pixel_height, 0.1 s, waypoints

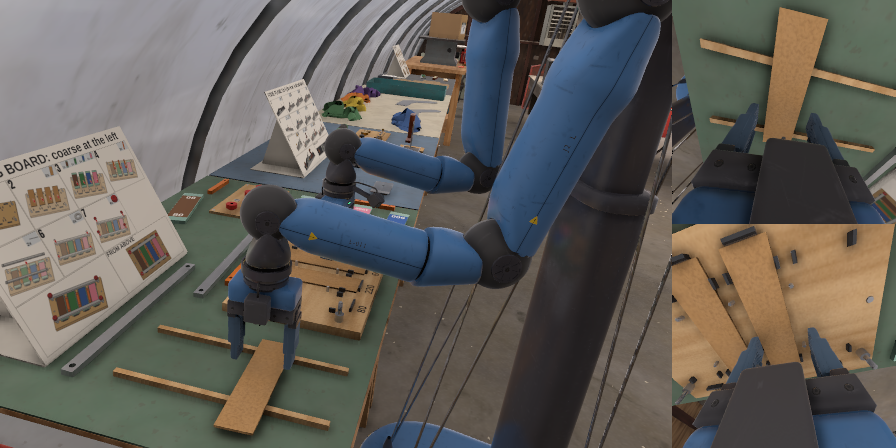R 37 479 1026, 0 100 0, 32 0 95, 66. L -66 479 638, 0 100 0, -98 0 19, 70. Base. Camera 530, 3 38 92, 100 -9 0

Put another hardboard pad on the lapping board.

R331237056500526500504 L258367035500501500500 B500500500
